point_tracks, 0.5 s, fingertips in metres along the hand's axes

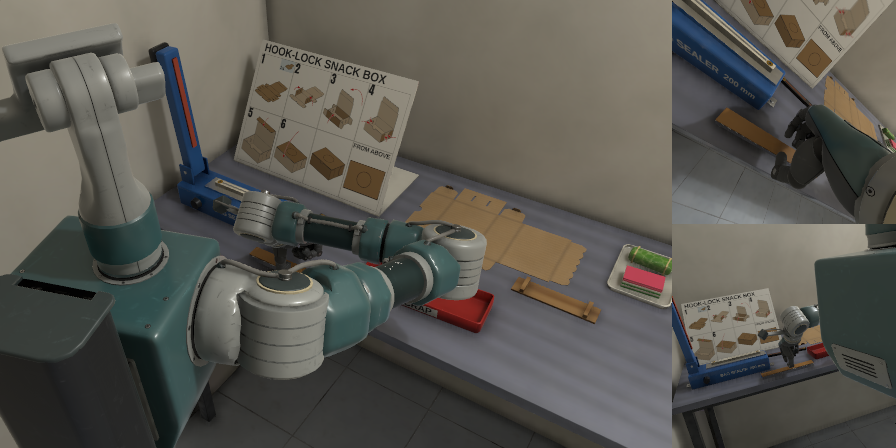R -81 79 1235, 1 78 63, 54 -53 65, 13, tips 17 27 106, 17 67 108, 6 43 74, -10 40 66, -21 39 60. Camera 860, -1 -78 -63
0: (290.1, 215.5, 1.160)
1: (288.6, 268.4, 1.224)
2: (298.6, 258.6, 1.246)
3 thumb: (0.017, 0.027, 0.106)
4 index: (0.017, 0.067, 0.108)
5 middle: (0.006, 0.043, 0.074)
6 ring: (-0.010, 0.040, 0.066)
7 little: (-0.021, 0.039, 0.060)

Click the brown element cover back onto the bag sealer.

0: (293.6, 227.4, 1.173)
1: (291.3, 280.0, 1.236)
2: (303.0, 267.9, 1.262)
3 thumb: (0.016, 0.022, 0.106)
4 index: (0.016, 0.072, 0.107)
5 middle: (0.006, 0.043, 0.073)
7 little: (-0.021, 0.039, 0.059)
